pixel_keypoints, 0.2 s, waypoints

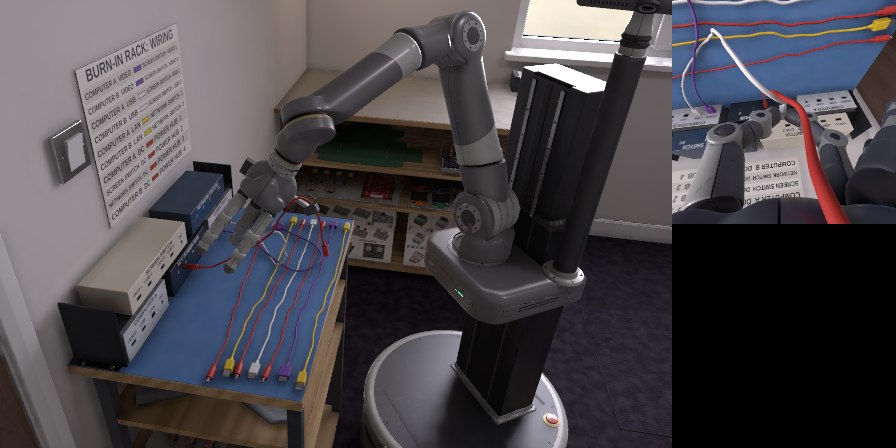R -191 22 1082, -51 73 46, -25 38 -89, 2, tips 0 -15 175, 30 127 155, 0 10 177, -30 126 156. Base. Camera 756, 3 -85 -52

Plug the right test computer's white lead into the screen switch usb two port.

R432448500406513498404517502t500535479i500500500m500449462
